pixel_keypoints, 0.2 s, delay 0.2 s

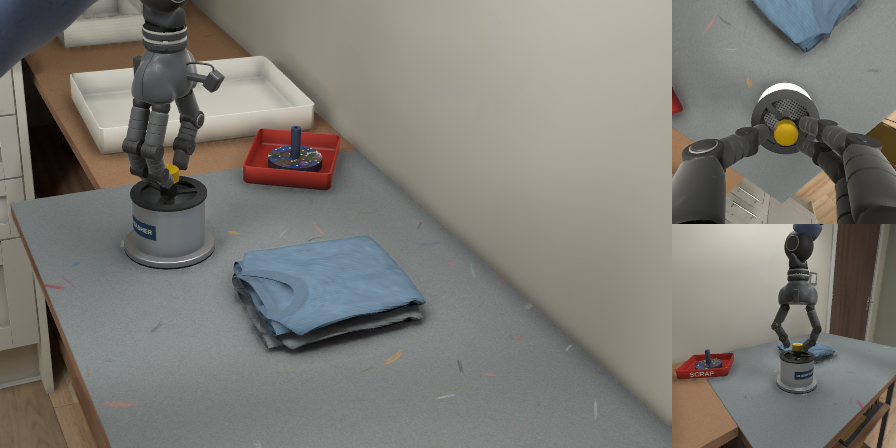R -239 -84 1479, -5 88 48, -43 41 -80, 37, tips 0 -31 176, 15 29 178, -15 29 178. Camera 776, 5 -88 -48

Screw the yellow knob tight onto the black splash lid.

R329293499327398501336424498t500500500i500500500m500500500
